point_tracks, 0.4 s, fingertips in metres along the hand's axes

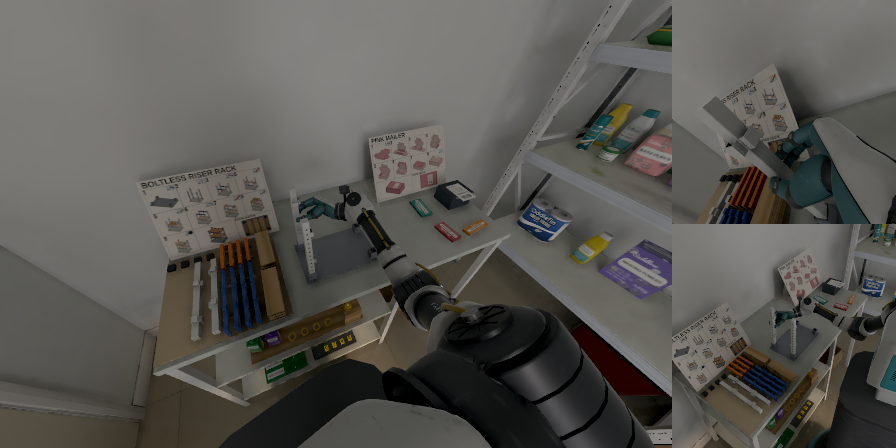R -129 -28 775, -89 46 -1, -36 -66 66, 14, tips 15 31 124, 24 60 126, 7 61 125, -10 43 56, -22 42 51. Base. Camera 712, 0 -70 -71
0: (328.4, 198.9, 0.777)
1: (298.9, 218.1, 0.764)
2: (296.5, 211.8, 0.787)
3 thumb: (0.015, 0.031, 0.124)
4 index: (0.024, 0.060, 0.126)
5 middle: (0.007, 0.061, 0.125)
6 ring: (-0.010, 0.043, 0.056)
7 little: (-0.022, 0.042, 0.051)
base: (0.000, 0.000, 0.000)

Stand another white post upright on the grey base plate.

0: (328.3, 201.2, 0.784)
1: (298.6, 219.0, 0.776)
2: (297.1, 215.4, 0.790)
3 thumb: (0.019, 0.054, 0.116)
4 index: (0.022, 0.047, 0.121)
5 middle: (0.005, 0.051, 0.120)
7 little: (-0.021, 0.041, 0.051)
